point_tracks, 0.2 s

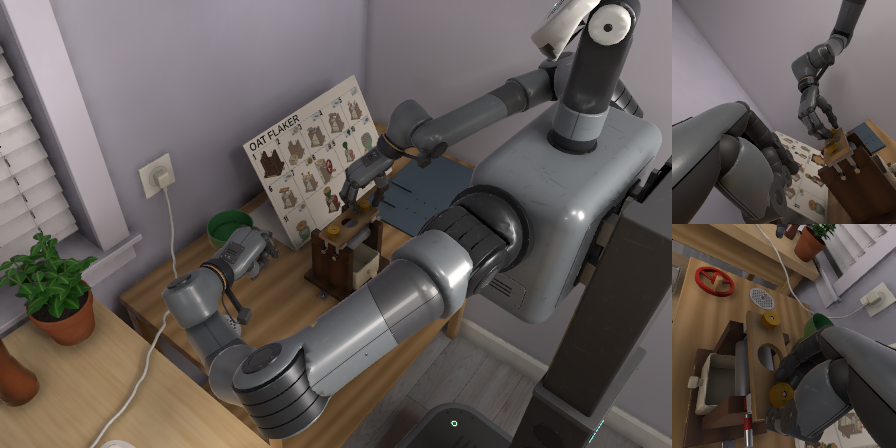R 67 -46 1345, 1 71 70, -96 22 -20, 30, tips 17 23 123, 26 70 125, 6 70 125, -13 41 67. L -128 58 1156, 33 13 93, -36 93 0, 0, tips 23 -44 80, 24 -48 124, 6 -44 75, -13 -40 67. Base. Camera 1090, 0 -72 -69
0: (365.5, 161.6, 1.260)
1: (374.8, 200.5, 1.350)
2: (353.9, 205.1, 1.339)
3: (0.017, 0.023, 0.123)
4: (0.026, 0.070, 0.125)
5: (0.006, 0.070, 0.125)
6: (-0.013, 0.041, 0.067)
10: (240.4, 246.8, 1.044)
11: (268.1, 257.1, 1.156)
12: (271.8, 247.7, 1.156)
13: (0.023, -0.044, 0.080)
14: (0.024, -0.048, 0.124)
15: (0.006, -0.044, 0.075)
16: (-0.013, -0.040, 0.067)
base: (0.000, 0.000, 0.000)

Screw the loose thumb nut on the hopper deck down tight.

0: (365.8, 160.7, 1.261)
1: (372.4, 197.4, 1.356)
2: (355.8, 207.0, 1.333)
3: (0.017, 0.024, 0.123)
4: (0.025, 0.070, 0.125)
10: (240.3, 246.8, 1.044)
11: (268.0, 257.2, 1.156)
12: (271.7, 247.7, 1.156)
13: (0.023, -0.045, 0.080)
14: (0.024, -0.047, 0.124)
15: (0.006, -0.043, 0.075)
16: (-0.013, -0.040, 0.066)
